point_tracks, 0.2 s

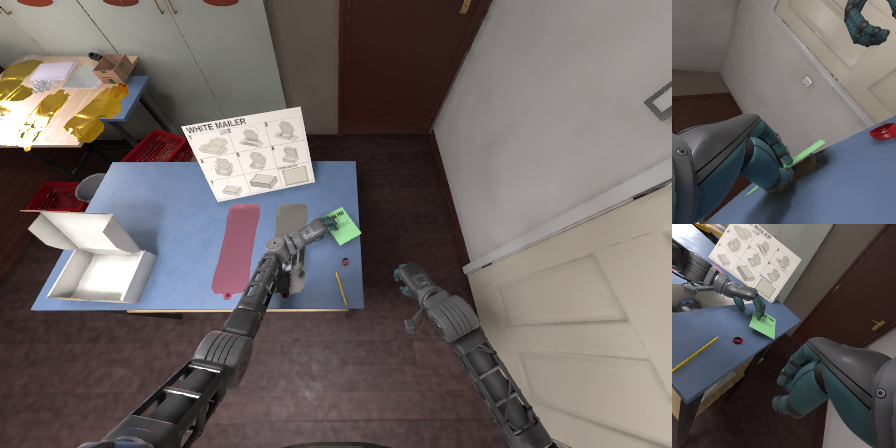R 198 182 684, -2 39 92, -24 -90 37, 16, tips 15 31 125, 21 63 125, 4 62 126, -13 63 121. L -10 22 865, 63 -7 77, -56 64 52, 3, tips 15 -37 123, 22 -55 125, 4 -57 124, -13 -54 122. Base. Head 0 64. Camera 1595, 0 -44 -90
0: (413.4, 275.7, 0.573)
1: (402.0, 288.4, 0.677)
2: (397.9, 276.7, 0.690)
3: (0.015, 0.031, 0.125)
4: (0.021, 0.063, 0.125)
5: (0.004, 0.062, 0.126)
6: (-0.013, 0.063, 0.121)
10: (310.1, 231.9, 0.772)
11: (330.7, 230.5, 0.871)
12: (334.0, 226.8, 0.859)
13: (0.015, -0.037, 0.123)
14: (0.022, -0.055, 0.125)
15: (0.004, -0.057, 0.124)
16: (-0.013, -0.054, 0.122)
base: (0.000, 0.000, 0.000)
head: (-0.001, 1.115)

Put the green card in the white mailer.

0: (413.4, 275.8, 0.573)
1: (402.1, 288.6, 0.677)
2: (397.9, 276.8, 0.690)
4: (0.021, 0.062, 0.125)
5: (0.005, 0.063, 0.125)
10: (308.3, 230.1, 0.758)
11: (329.5, 229.0, 0.856)
12: (332.4, 225.6, 0.846)
13: (0.017, -0.051, 0.119)
14: (0.020, -0.045, 0.121)
15: (0.004, -0.052, 0.123)
16: (-0.012, -0.049, 0.120)
